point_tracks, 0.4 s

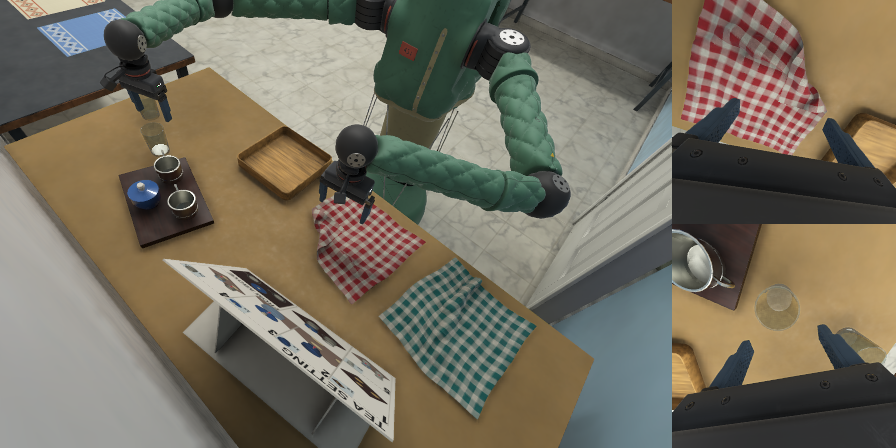R -533 -328 997, -11 56 82, -93 -36 11, 85. L 18 -42 875, -12 57 81, -85 -48 21, 110. Base. Camera 1618, 12 -57 -81
0: (137.7, 72.9, 0.898)
1: (168.3, 116.5, 0.991)
2: (137.1, 104.9, 1.003)
10: (349.1, 174.5, 0.777)
11: (320.6, 194.9, 0.889)
12: (364.0, 218.6, 0.861)
base: (0.000, 0.000, 0.000)

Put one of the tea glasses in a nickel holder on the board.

0: (127.8, 54.2, 0.946)
1: (157.5, 97.6, 1.039)
2: (127.9, 86.6, 1.051)
10: (349.3, 174.4, 0.777)
11: (320.8, 194.7, 0.889)
12: (364.2, 218.5, 0.861)
